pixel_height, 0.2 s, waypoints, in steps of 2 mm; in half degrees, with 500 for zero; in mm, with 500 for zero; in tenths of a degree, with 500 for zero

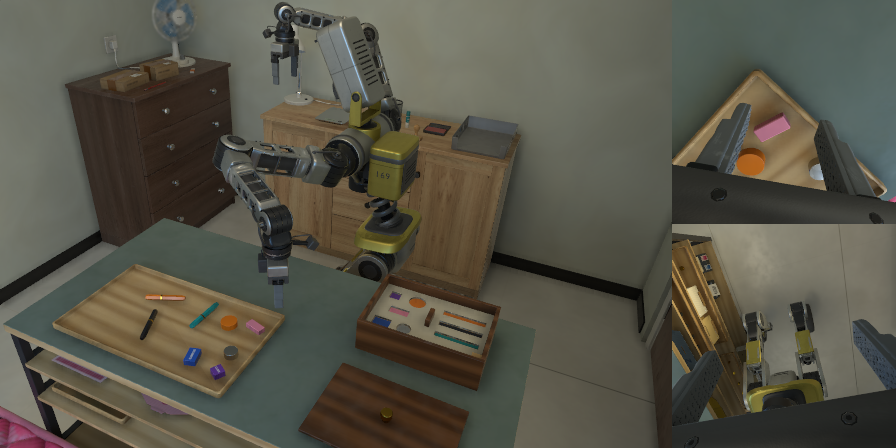R -158 501 1824, 0 100 0, 44 0 90, 110. L -110 801 1001, 1 100 0, 11 0 -99, 55. Base. Camera 1747, 2 51 86, 100 -4 0

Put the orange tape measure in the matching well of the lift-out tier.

L257294470500513501500
